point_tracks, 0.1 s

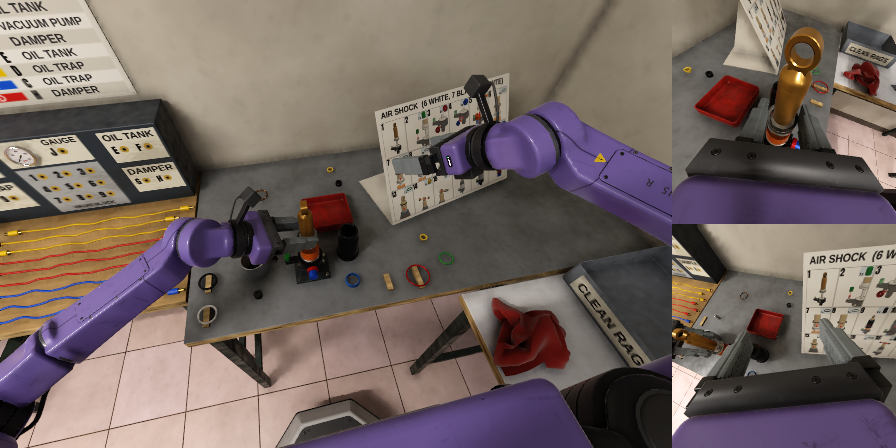R 157 -131 555, -48 -12 87, 79 -49 37, 94. L -64 19 609, 80 -5 60, 45 72 -54, 42. Base. Camera 651, 0 -60 -80
0: (475.5, 147.0, 0.451)
1: (396.9, 165.9, 0.534)
2: (438.2, 141.8, 0.576)
10: (247.3, 236.6, 0.537)
11: (310.0, 243.5, 0.592)
12: (298.3, 221.4, 0.626)
base: (0.000, 0.000, 0.000)

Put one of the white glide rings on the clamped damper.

0: (475.6, 147.1, 0.451)
1: (397.0, 166.0, 0.534)
2: (438.3, 141.8, 0.576)
10: (248.4, 239.5, 0.544)
11: (309.7, 244.8, 0.601)
12: (299.2, 225.0, 0.631)
